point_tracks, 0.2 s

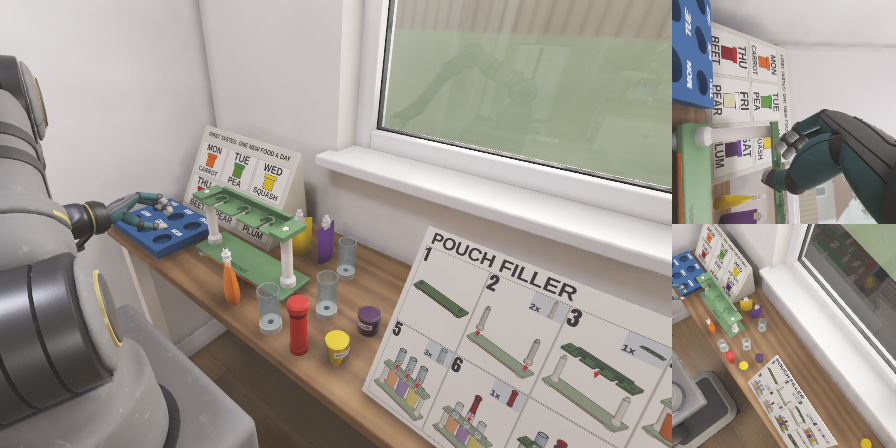R -385 -13 744, 73 35 59, 2 -87 49, 24, tips 13 21 105, 18 57 105, 3 58 105. Base. Camera 532, 4 -86 -51
0: (102.0, 195.9, 0.673)
1: (160.4, 225.9, 0.733)
2: (165.8, 209.0, 0.755)
3: (0.013, 0.021, 0.105)
4: (0.018, 0.057, 0.105)
5: (0.003, 0.058, 0.105)
base: (0.000, 0.000, 0.000)

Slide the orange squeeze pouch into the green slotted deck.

0: (129.6, 184.0, 0.642)
1: (174.1, 228.9, 0.707)
2: (186.2, 212.3, 0.726)
4: (0.018, 0.058, 0.106)
5: (0.004, 0.058, 0.105)
